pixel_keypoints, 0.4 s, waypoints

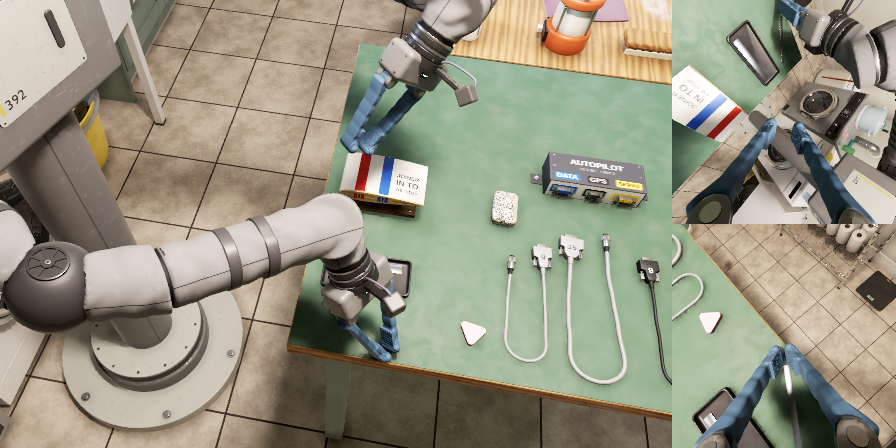R 76 192 911, 33 76 56, -68 60 -43, 5. L 36 -125 902, -54 72 45, -65 -1 -76, 24. Camera 882, 2 -56 -83

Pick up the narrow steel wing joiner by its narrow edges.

R524608511551681509543694511
